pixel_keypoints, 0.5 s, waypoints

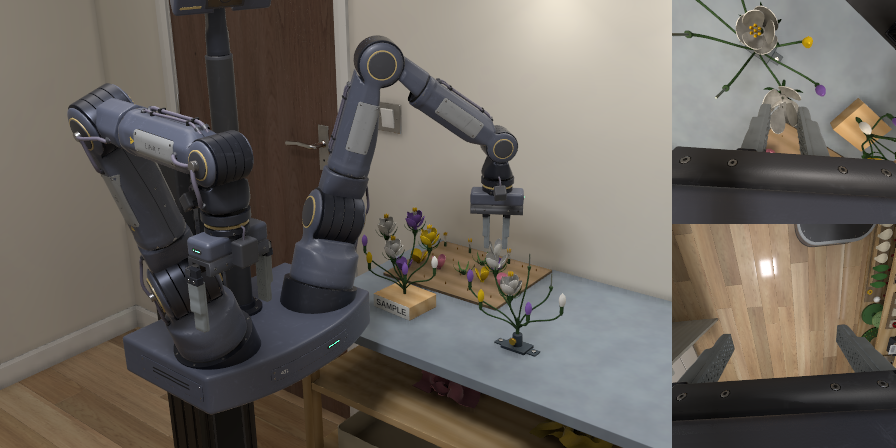R -147 120 1255, 4 93 36, 67 -30 68, 110. L 350 40 1903, 4 93 36, -98 -4 20, 27. Base. Camera 973, -4 -93 -36

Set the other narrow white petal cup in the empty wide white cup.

R391507500364647500430598500 L659452502648528501666529502 B500500500
